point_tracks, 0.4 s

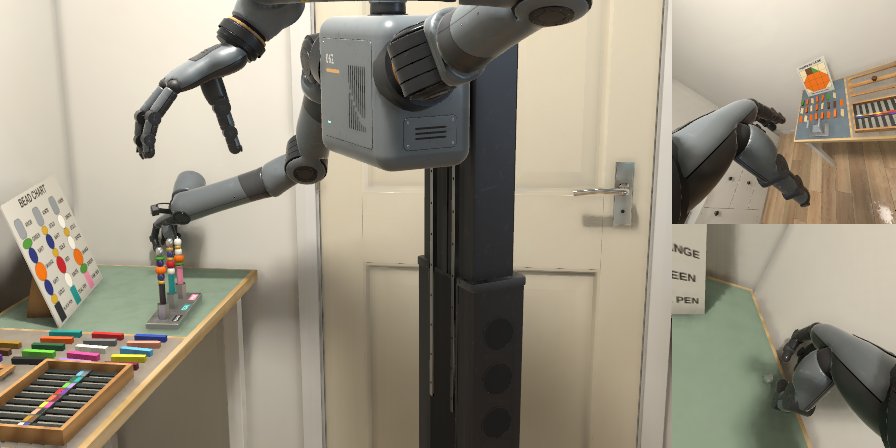R -428 80 2276, -3 96 28, -56 -24 79, 13, tips 17 26 108, 26 67 109, 6 44 75, -13 40 67. L -189 -102 1164, -4 97 22, 93 -5 37, 96, tips 17 13 122, 29 -106 123, 6 -107 125, -18 -107 121. Base. Camera 639, -2 -97 -23
0: (164.5, 208.7, 2.243)
1: (168.4, 256.3, 2.262)
2: (163.0, 252.7, 2.289)
3: (0.017, 0.026, 0.108)
4: (0.026, 0.067, 0.109)
5: (0.006, 0.044, 0.075)
6: (-0.013, 0.040, 0.067)
10: (189.4, 49.5, 1.137)
11: (232.7, 143.2, 1.186)
12: (144.2, 144.7, 1.142)
13: (0.017, 0.013, 0.122)
14: (0.029, -0.106, 0.123)
15: (0.006, -0.107, 0.125)
16: (-0.018, -0.107, 0.121)
base: (0.000, 0.000, 0.000)

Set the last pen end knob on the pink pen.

0: (163.6, 219.0, 2.247)
1: (167.5, 266.4, 2.267)
2: (162.1, 262.8, 2.293)
5: (0.006, 0.044, 0.074)
6: (-0.013, 0.040, 0.066)
10: (189.8, 49.6, 1.137)
11: (233.0, 143.3, 1.185)
12: (144.4, 144.8, 1.142)
